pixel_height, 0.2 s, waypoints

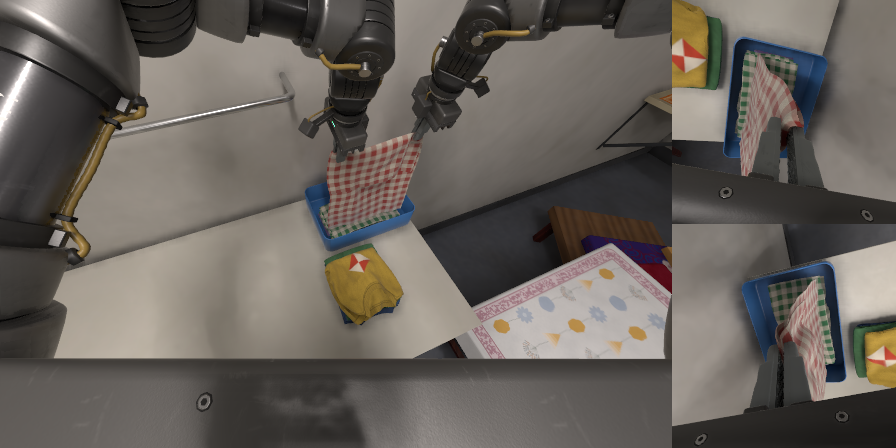R 205 389 538, -9 97 24, 36 26 -90, 3. L 7 389 460, -10 97 23, -36 -25 90, 8. Base. Head 0 56. Camera 759, 0 83 56, 100 0 0

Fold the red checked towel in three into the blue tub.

R414136356500500500502 L337157356500500500497 B500500500
